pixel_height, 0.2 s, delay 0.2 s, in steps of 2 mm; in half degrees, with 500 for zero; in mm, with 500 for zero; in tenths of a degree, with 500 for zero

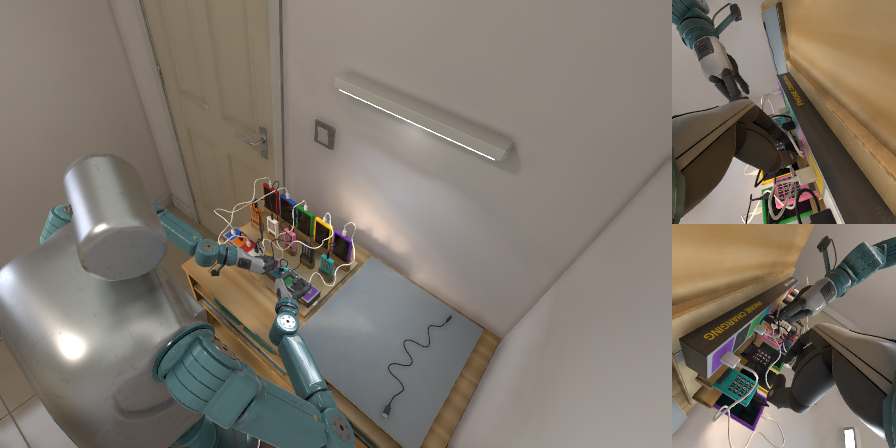R -23 911 652, 61 22 76, -78 1 63, 11, tips 18 28 106, 18 66 108, 6 43 74. L -131 969 756, 58 48 66, -79 11 61, 2, tips 13 -34 124, 16 -59 126, 6 -45 63. Base. Camera 1843, 6 71 70, 100 -9 0

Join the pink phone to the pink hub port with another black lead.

R302276466500500500501t500500500i500500500m500500500 L271261433499500499498t505474489i505526488m500500501 B500500500
